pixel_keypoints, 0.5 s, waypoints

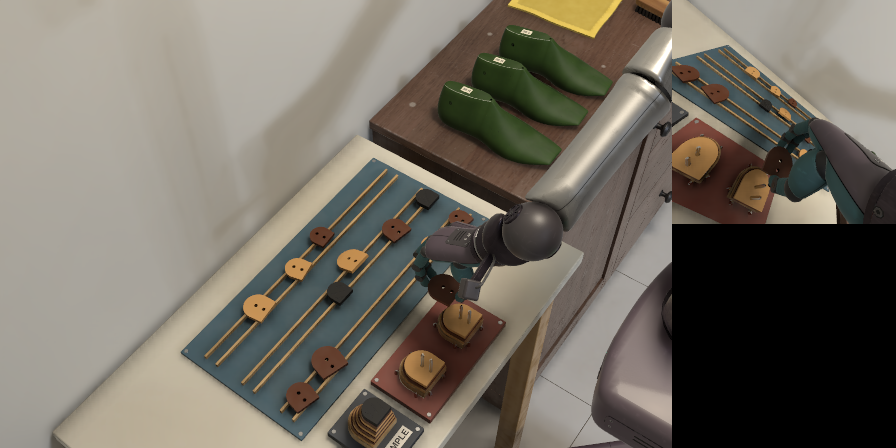R 164 93 1347, 5 61 79, -79 -46 41, 41, tips 16 18 124, 24 75 125, 6 74 125, -10 43 56, -22 42 51. Base. Camera 1211, -6 -62 -78

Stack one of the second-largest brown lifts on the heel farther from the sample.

R630540489637622491612598488t501517497i499491499m500492498r500499500l500500500
